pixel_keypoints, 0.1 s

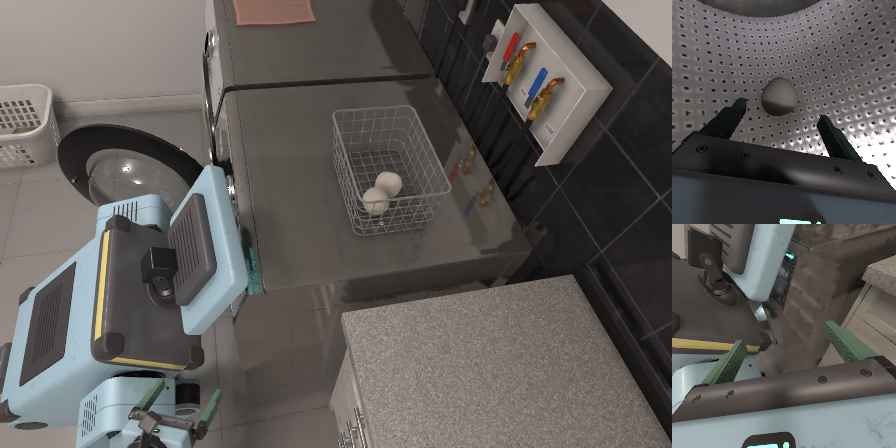R -286 324 847, 20 -44 87, 98 11 -17, 110. L -83 190 1733, 58 54 61, -18 82 -55, 99. Camera 1609, 9 -58 -81

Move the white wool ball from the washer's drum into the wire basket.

R317830500 L464552513480594513486555512
